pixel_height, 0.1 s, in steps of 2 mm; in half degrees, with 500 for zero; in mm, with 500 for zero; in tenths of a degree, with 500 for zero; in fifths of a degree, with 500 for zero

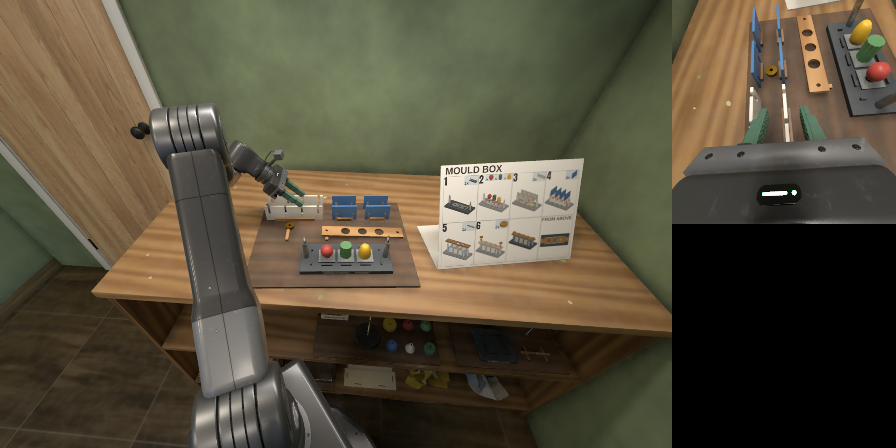R -120 537 726, 73 69 0, 0 0 -100, 44. Base. Head -34 42. Camera 1489, 0 67 74, 100 0 0

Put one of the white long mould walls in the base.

R299202467500499500481 B500500500
